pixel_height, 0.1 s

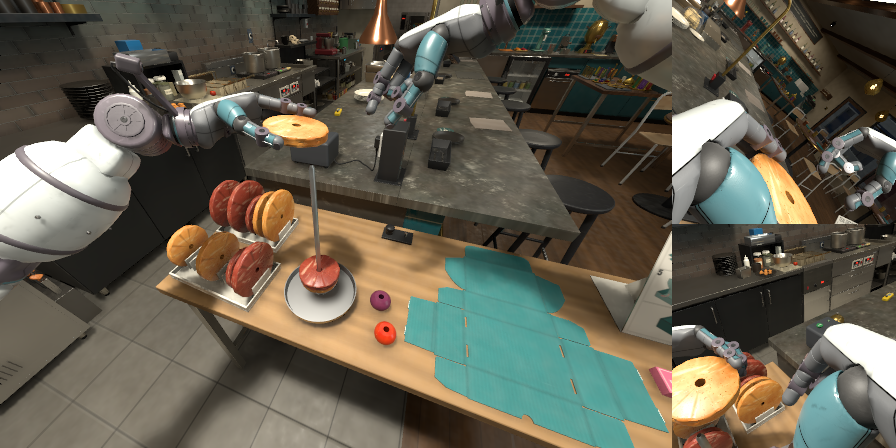R 81 122 438, -54 82 -19, -33 0 94, 30, tips 21 23 153, 22 93 155, 9 54 93. L -80 149 435, 93 15 -33, -34 2 -94, 105, tips 21 5 153, 30 -119 157, 5 -121 155. Base. Head 6 41. Camera 623, 0 66 75, 100 0 0

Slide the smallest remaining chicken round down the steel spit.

R382109501500500500501t500500500i500501500m500500500 L304144452494501487486t501487502i499504501m501509500 B500500500 E501500
